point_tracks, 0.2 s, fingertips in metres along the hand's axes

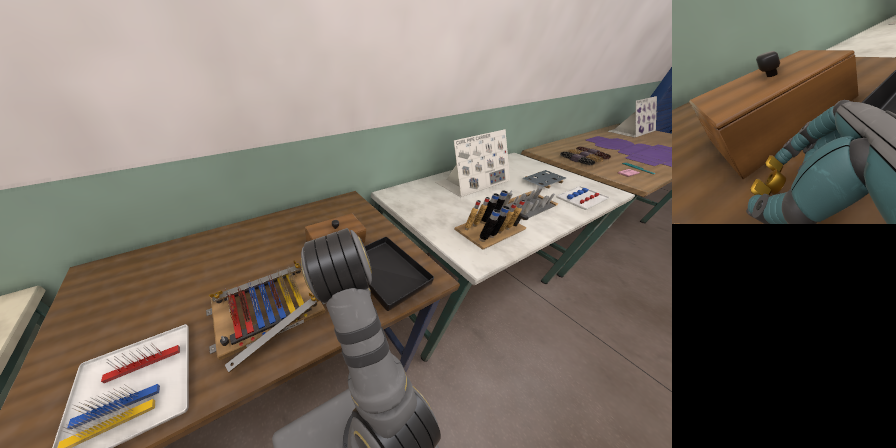R -31 131 819, -72 10 68, 55 -52 65, 21, tips 13 15 105, 12 60 106, 6 37 57. Base. Head -26 38. Camera 652, 0 -78 -62
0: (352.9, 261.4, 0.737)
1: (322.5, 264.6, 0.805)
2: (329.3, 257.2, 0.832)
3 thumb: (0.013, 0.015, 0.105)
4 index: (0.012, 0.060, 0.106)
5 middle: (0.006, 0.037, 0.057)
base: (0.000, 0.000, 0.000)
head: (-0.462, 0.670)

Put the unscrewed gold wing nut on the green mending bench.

0: (355.2, 267.2, 0.748)
1: (325.1, 266.3, 0.818)
2: (329.4, 261.5, 0.835)
3 thumb: (0.013, 0.019, 0.104)
4 index: (0.013, 0.056, 0.105)
5 middle: (0.006, 0.037, 0.058)
